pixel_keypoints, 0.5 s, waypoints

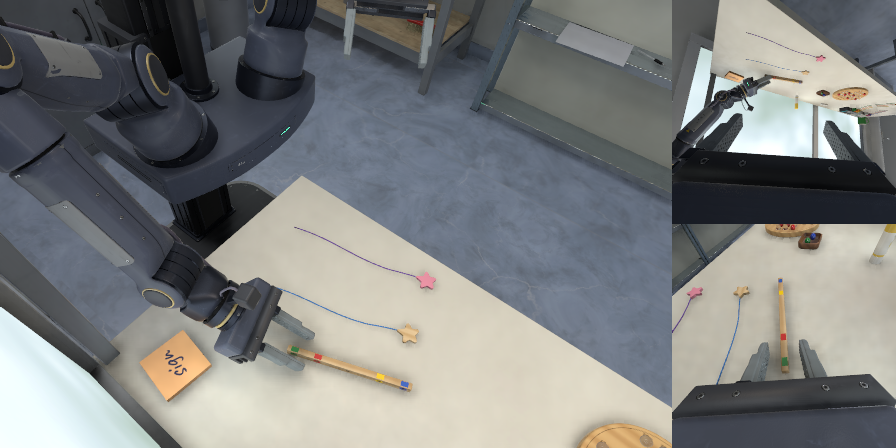R -55 192 643, 74 56 38, -28 76 -58, 40. L 79 -272 668, -12 99 -3, 99 12 -1, 110. Camera 660, 7 -59 -80

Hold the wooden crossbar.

R401632508467678489462696525 L557142500588253500508239500
